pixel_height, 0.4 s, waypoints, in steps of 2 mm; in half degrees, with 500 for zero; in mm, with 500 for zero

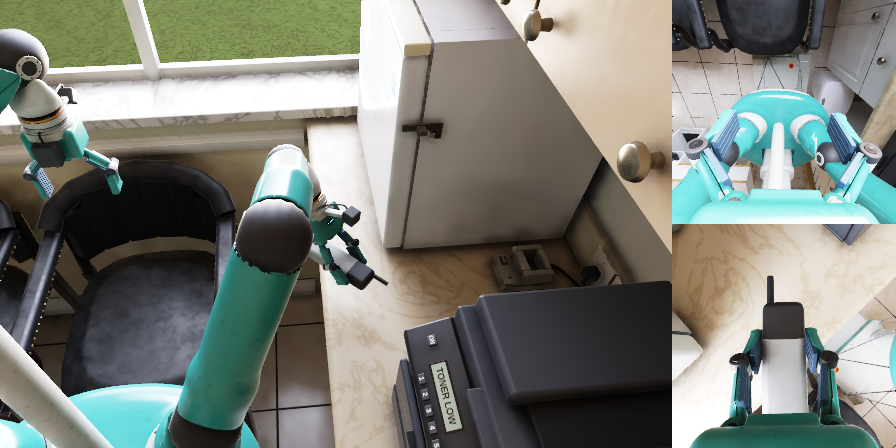R 26 767 587, 48 80 -35, -59 0 -81, 46. L -406 567 588, 0 100 0, 100 0 9, 96. Camera 1755, 0 74 67, 100 0 0

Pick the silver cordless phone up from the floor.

R390282487498458495490 L082191594500500500500
